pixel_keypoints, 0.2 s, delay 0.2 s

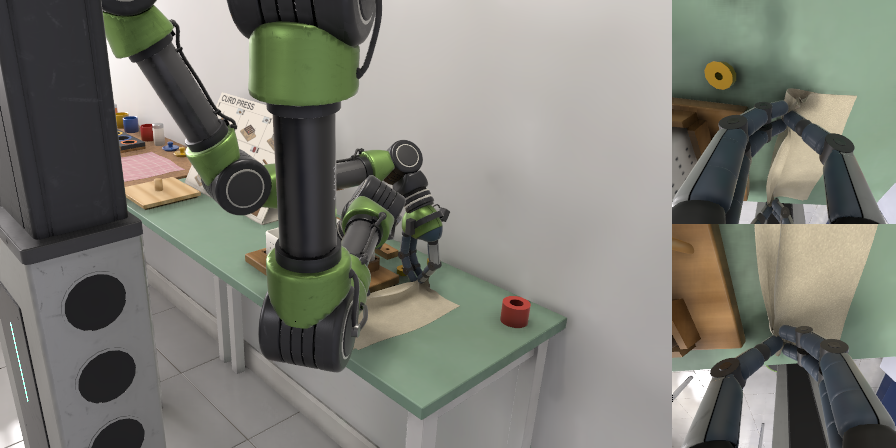R 18 153 1153, -1 92 39, 66 30 -69, 0, tips 0 -10 145, 12 3 146, -12 4 147. L 171 105 1273, -1 92 39, 65 30 -70, 0, tips 0 8 146, 12 -4 147, -12 -3 147. Base. Camera 631, 1 -92 -39

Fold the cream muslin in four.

R513524486508609487515615487t500514494i500490495m500489495 L589485488589568488582563489t500485493i500509495m500512494 B500500500
